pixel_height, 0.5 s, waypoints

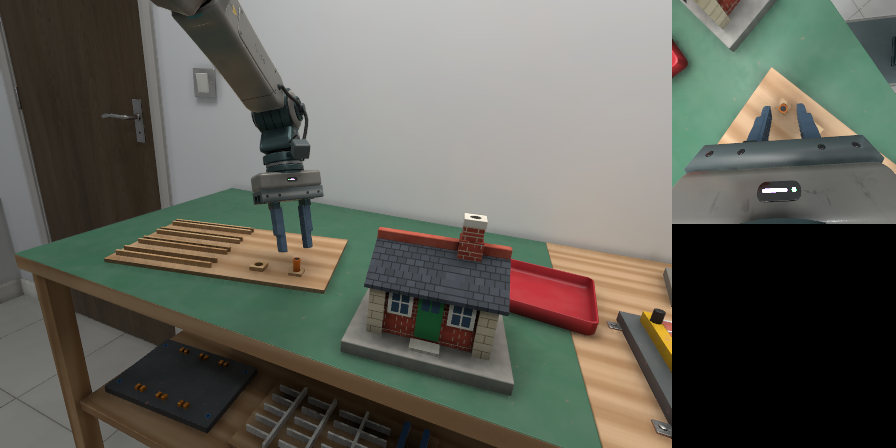R -59 241 581, 17 94 -30, -86 0 -51, 36. Camera 305, 2 33 94, 100 -5 0

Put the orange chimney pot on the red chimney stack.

R295256038500500500500
